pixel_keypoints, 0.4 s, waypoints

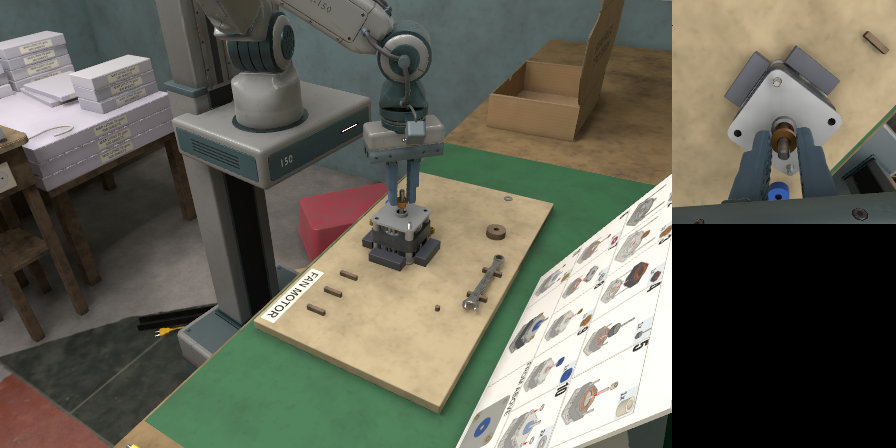R 104 -45 827, 5 83 55, -99 13 -11, 19. Camera 545, -5 -83 -55

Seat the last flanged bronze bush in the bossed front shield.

R566364511573465509556469510
